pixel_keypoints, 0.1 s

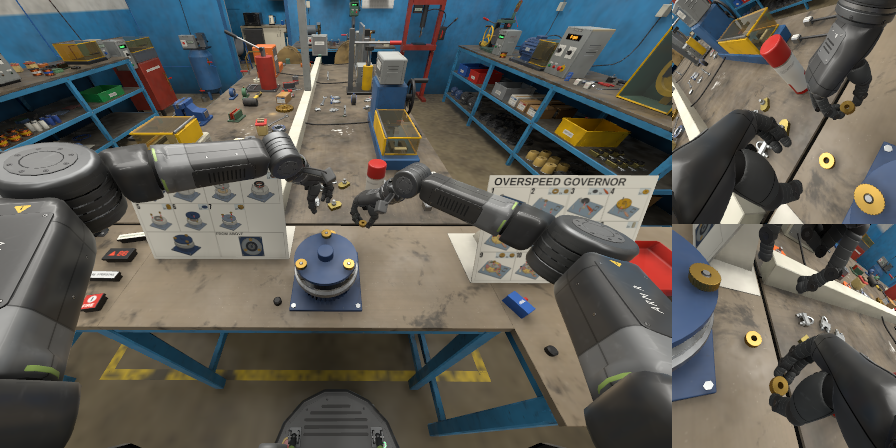R 87 -6 704, 0 70 72, -78 -45 44, 18, tips 15 31 124, 24 65 125, 7 64 125, -10 42 56, -22 42 51. L -46 -58 648, 0 71 71, -50 61 -62, 43, tips 15 -18 124, 24 -76 125, 6 -76 125, -10 -40 66, -22 -39 60. Base. Head 0 45. Camera 577, 0 -70 -71

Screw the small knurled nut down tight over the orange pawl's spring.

R528438421528492433522486428t501514496i499493499m500495498r500500500l501500500 L490441585483497577498480572t500500500i500500500m500500500r500500500l500500500 B500500500
